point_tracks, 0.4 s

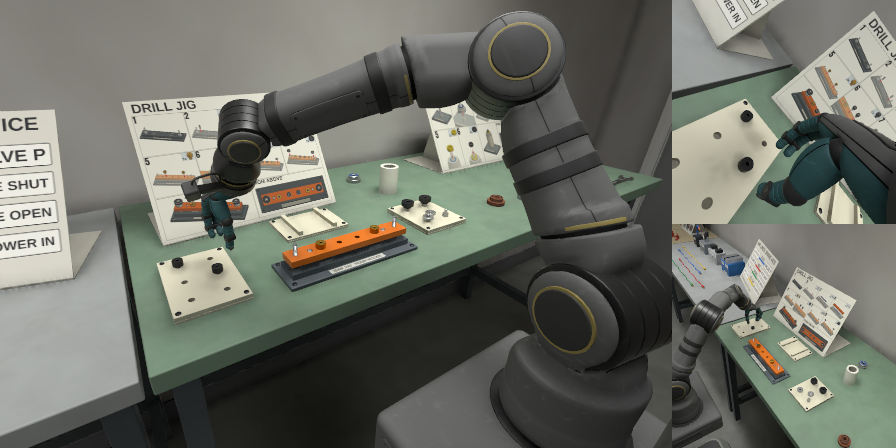R -191 21 609, 0 90 43, -62 -34 71, 43, tips 12 11 105, 20 67 105, 5 67 105. Base. Camera 369, 0 -90 -44
0: (210.3, 166.3, 0.557)
1: (229.0, 242.6, 0.587)
2: (214.0, 229.1, 0.631)
3: (0.012, 0.011, 0.105)
4: (0.020, 0.067, 0.105)
5: (0.005, 0.067, 0.105)
base: (0.000, 0.000, 0.000)

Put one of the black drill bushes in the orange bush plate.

0: (203.5, 187.8, 0.568)
1: (222.1, 261.5, 0.599)
2: (206.8, 247.0, 0.642)
3: (0.013, 0.011, 0.105)
5: (0.005, 0.066, 0.105)
